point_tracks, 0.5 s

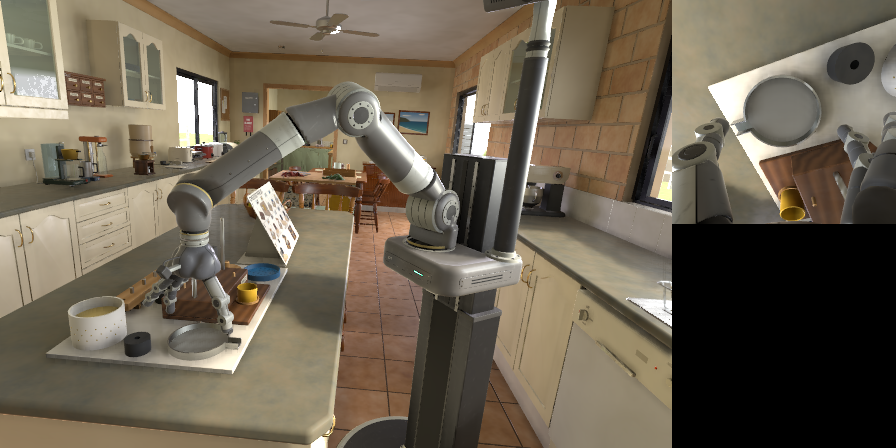R -324 211 886, -6 97 25, -90 -16 40, 150, tips 0 -88 176, 30 124 157, 0 86 178, -30 125 157. Base. Camera 1426, 5 -97 -24
0: (194.5, 265.2, 0.856)
1: (224.8, 323.2, 0.852)
2: (169.4, 304.5, 0.920)
3: (0.000, -0.088, 0.176)
4: (0.030, 0.124, 0.157)
5: (0.000, 0.086, 0.178)
6: (-0.030, 0.125, 0.157)
base: (0.000, 0.000, 0.000)

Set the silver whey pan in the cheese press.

0: (195.7, 270.5, 0.860)
1: (225.3, 328.5, 0.856)
2: (170.5, 309.1, 0.924)
5: (0.000, 0.085, 0.178)
